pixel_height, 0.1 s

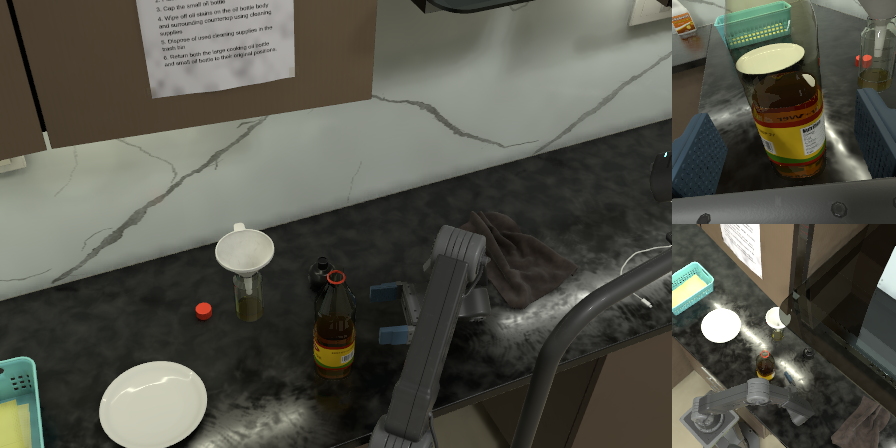R 110 1195 1036, -99 0 -14, -14 0 99, 94. Camera 1336, 1 68 73, 100 -2 0

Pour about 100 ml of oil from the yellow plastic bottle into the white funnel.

R380314141500499500500
